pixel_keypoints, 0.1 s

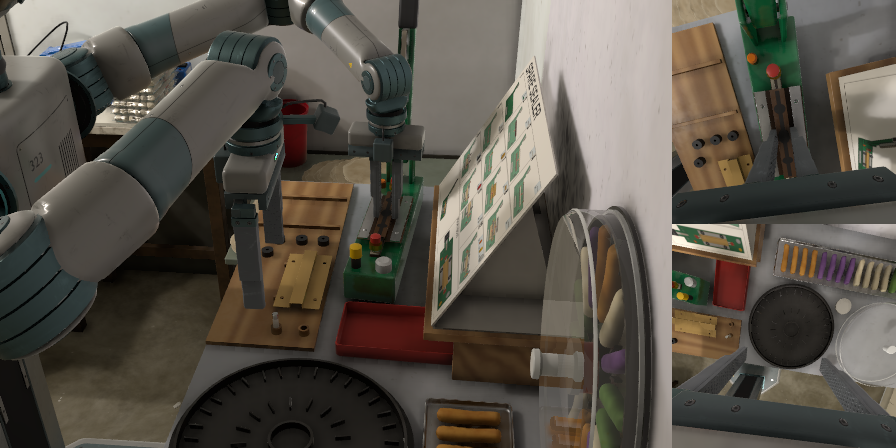R -89 50 1013, 3 85 53, -10 53 -84, 128. L 93 -26 1503, 3 85 53, 97 9 -20, 22. Base. Camera 870, -3 -85 -53

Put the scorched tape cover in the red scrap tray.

R421433500 L543363490553453491534450490
